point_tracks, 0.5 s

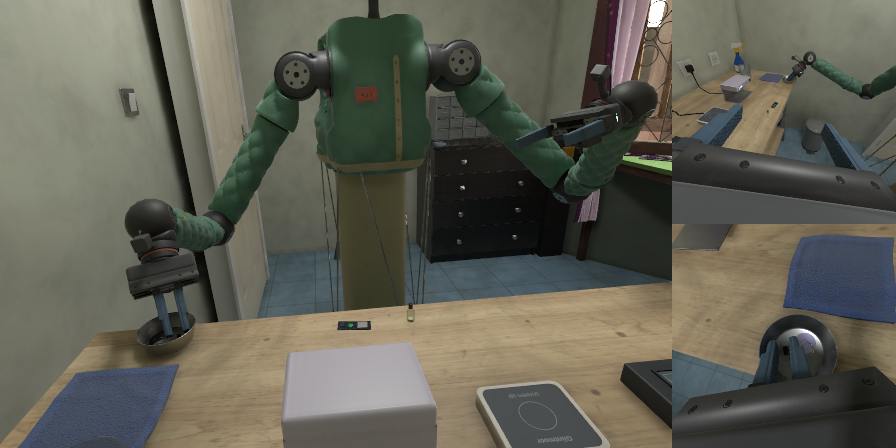R -275 178 630, 37 88 -31, -88 22 -42, 16. L 398 -159 699, -90 39 -16, -24 -15 96, 110. Camera 1241, -6 -94 -35
0: (160.5, 262.7, 0.668)
1: (186.6, 322.7, 0.638)
2: (164.1, 329.8, 0.623)
10: (593.2, 117.9, 0.719)
11: (519.0, 141.7, 0.761)
12: (573.0, 137.1, 0.637)

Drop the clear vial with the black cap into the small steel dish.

0: (161.7, 262.8, 0.668)
1: (187.8, 322.8, 0.638)
2: (165.5, 329.8, 0.623)
10: (593.2, 117.9, 0.719)
11: (519.0, 141.8, 0.761)
12: (573.0, 137.0, 0.637)
